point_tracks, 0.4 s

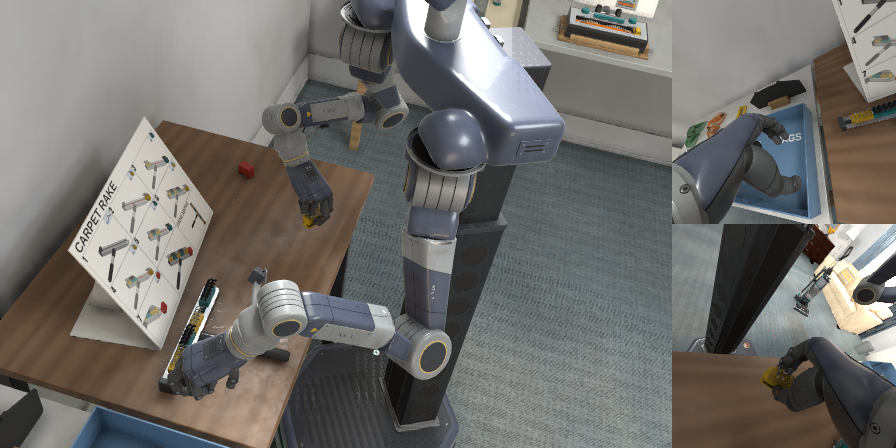R -50 -23 1648, -10 71 69, 68 56 -48, 17, tips 15 31 124, 24 64 125, 6 64 125, -10 41 57, -21 40 52. L -214 267 1200, -10 71 70, 98 -4 17, 58, tips 15 -10 124, 24 -83 125, 6 -83 125, -10 -40 66, -21 -39 60. Base. Camera 1238, 10 -72 -69
0: (317.3, 173.0, 1.564)
1: (307.8, 208.4, 1.657)
2: (318.6, 217.4, 1.639)
3: (0.015, 0.031, 0.124)
4: (0.024, 0.064, 0.125)
5: (0.006, 0.064, 0.125)
6: (-0.010, 0.041, 0.057)
7: (-0.021, 0.040, 0.052)
10: (204.6, 340.0, 1.117)
11: (230.5, 381.2, 1.207)
12: (182.9, 384.7, 1.194)
13: (0.015, -0.010, 0.124)
14: (0.024, -0.083, 0.125)
15: (0.006, -0.083, 0.125)
16: (-0.010, -0.040, 0.066)
17: (-0.021, -0.039, 0.060)
base: (0.000, 0.000, 0.000)

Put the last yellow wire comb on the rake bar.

0: (318.4, 163.7, 1.546)
1: (310.9, 201.8, 1.635)
2: (317.5, 207.1, 1.625)
3: (0.016, 0.044, 0.120)
4: (0.023, 0.057, 0.123)
5: (0.006, 0.057, 0.122)
6: (-0.010, 0.043, 0.056)
7: (-0.021, 0.041, 0.051)
10: (198.9, 344.4, 1.094)
11: (225.4, 387.1, 1.183)
12: (176.8, 389.2, 1.171)
15: (0.006, -0.084, 0.125)
17: (-0.021, -0.039, 0.059)
